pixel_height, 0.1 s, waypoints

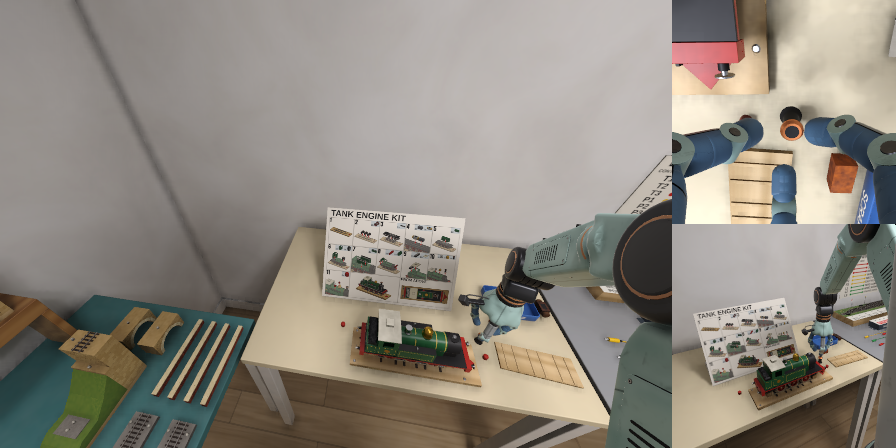R 403 640 337, 0 100 0, 64 0 77, 33, tips 0 -24 146, 21 12 147, -21 12 147. Base. Camera 716, 0 63 78, 100 0 0

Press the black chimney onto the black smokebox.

R485331061500500500501t500500500i500501499m499500499 B500500500
